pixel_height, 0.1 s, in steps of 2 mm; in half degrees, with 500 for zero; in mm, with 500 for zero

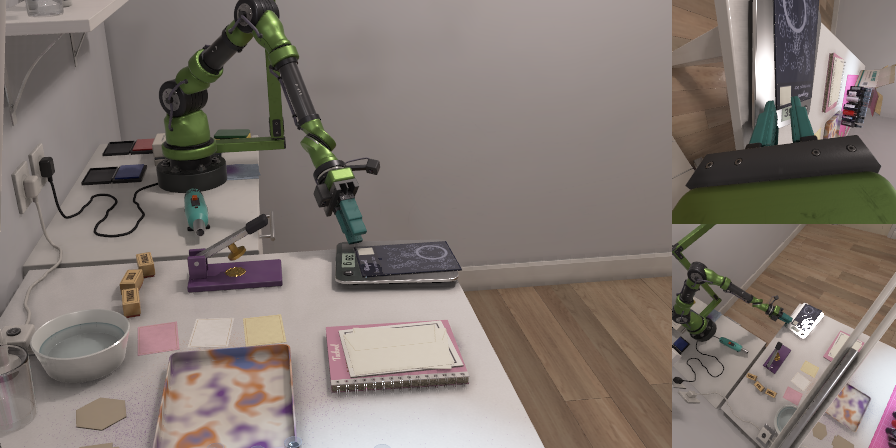R 19 603 1350, 32 60 -73, 24 -80 -55, 22. Camera 1399, -1 40 92, 100 3 0

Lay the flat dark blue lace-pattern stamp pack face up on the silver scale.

R350221406500500500540
